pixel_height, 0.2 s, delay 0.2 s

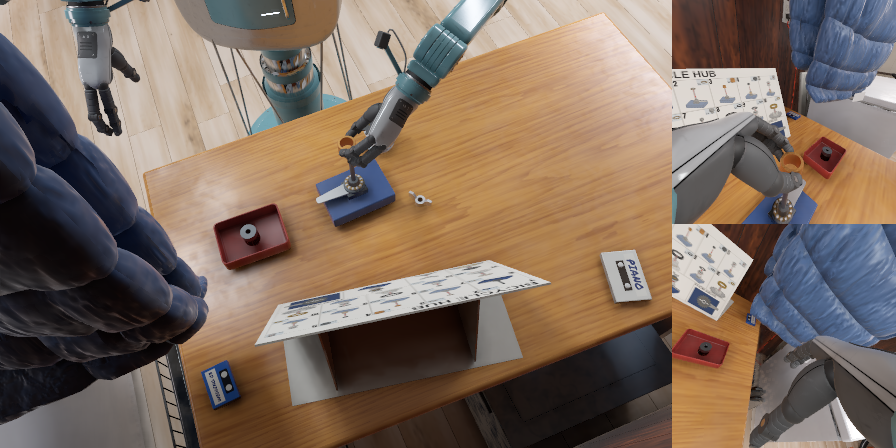R -447 691 622, 0 100 0, -14 0 -99, 96, tips 15 -12 123, 21 106 124, 4 106 125. L -59 794 575, -71 70 9, 12 0 99, 26, tips 15 -24 124, 24 -66 125, 6 -65 125. Base. Camera 988, -9 88 46, 99 11 0

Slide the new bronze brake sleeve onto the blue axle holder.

R123101298 L352155159498500500485t502484496i499508498m500506498 B500500500
